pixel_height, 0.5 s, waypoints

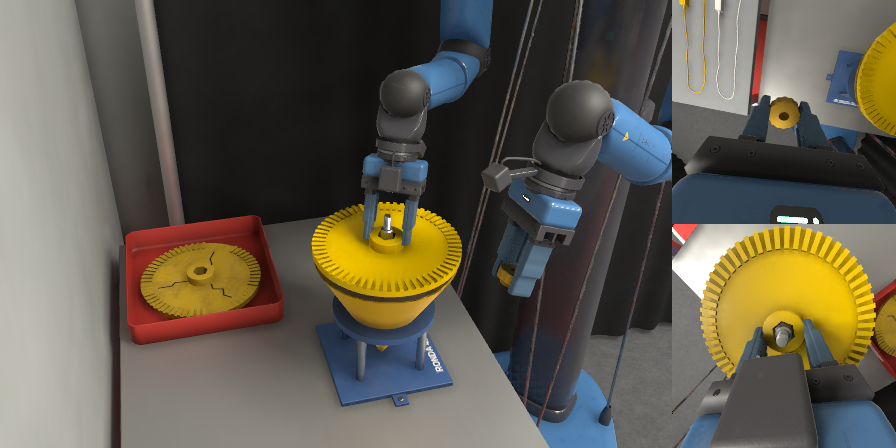R 82 673 960, -10 94 -34, -96 0 29, 52. L 227 585 735, -27 94 -21, -24 15 96, 37. Base. Camera 941, 0 56 83, 100 0 0

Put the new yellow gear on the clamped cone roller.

R387233268499500500526 L512276357500500500490 B500500501
